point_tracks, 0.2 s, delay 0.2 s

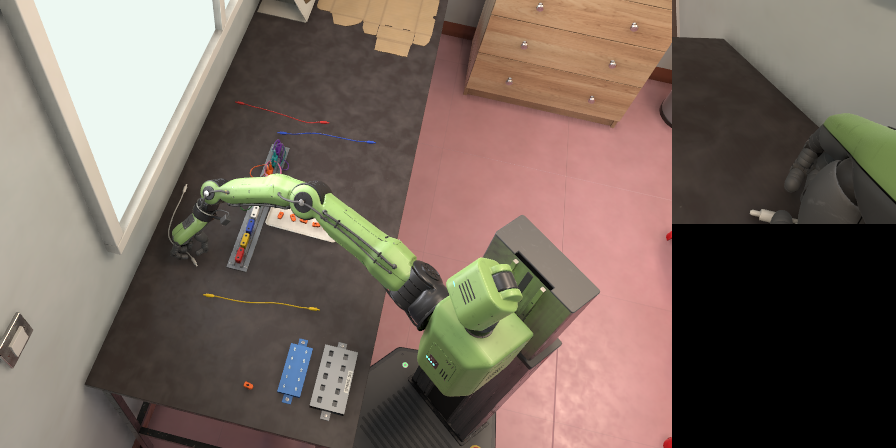R -408 94 1857, 2 74 67, -92 27 -27, 9, tips 17 29 106, 18 65 108, 6 43 74, -10 40 66. Base. Camera 1669, 7 -53 -84
0: (183.8, 224.9, 1.776)
1: (196.4, 254.5, 1.861)
2: (186.2, 257.5, 1.853)
3: (0.017, 0.029, 0.106)
4: (0.018, 0.065, 0.108)
5: (0.006, 0.043, 0.074)
6: (-0.010, 0.040, 0.066)
base: (0.000, 0.000, 0.000)

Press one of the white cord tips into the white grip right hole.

0: (185.0, 228.5, 1.786)
1: (197.6, 256.7, 1.874)
2: (187.5, 259.8, 1.866)
3: (0.017, 0.030, 0.107)
4: (0.017, 0.064, 0.108)
